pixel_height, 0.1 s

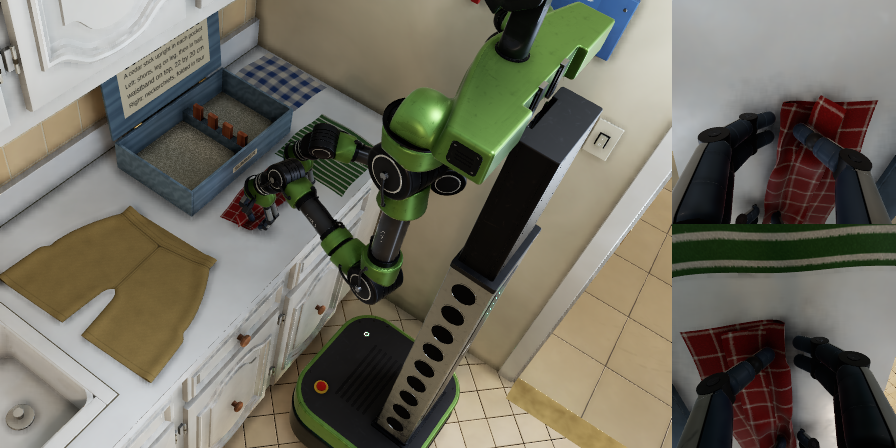R 116 1519 1380, 2 100 -2, 83 -3 -56, 19, tips 0 -19 145, 12 18 146, -12 18 147. L 19 1519 1241, 2 100 -1, -87 3 49, 19, tips 0 19 145, 12 -18 146, -12 -18 146. Base. Camera 1539, 12 77 63, 99 -15 0

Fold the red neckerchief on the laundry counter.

R294186018500500500499t500501500i500500500m500500500 L257220018500500500499t500500500i500500500m500500500
